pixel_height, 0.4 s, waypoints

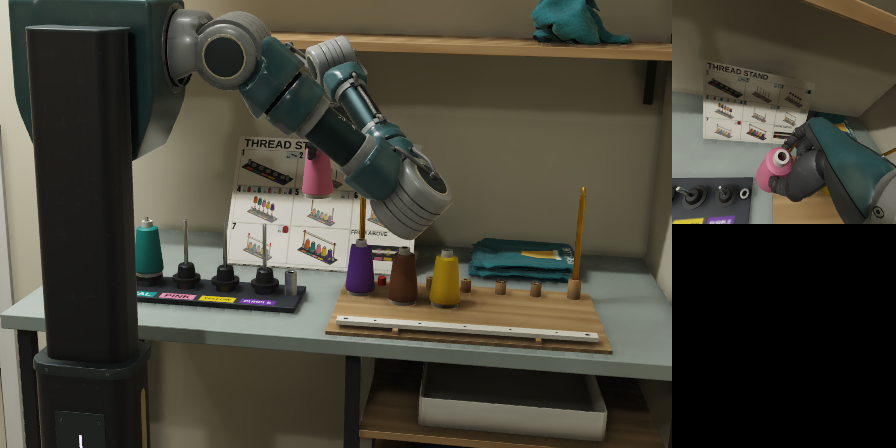R -23 299 1659, -30 94 17, 51 0 86, 25, tips 15 18 124, 16 71 125, 7 45 63, -10 43 56, -22 42 51. Base. Camera 602, 1 26 97, 100 -2 0

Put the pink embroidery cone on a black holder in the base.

R244148298501449500485t501514498i502486497m500500500r500500500l500500500 B500500500
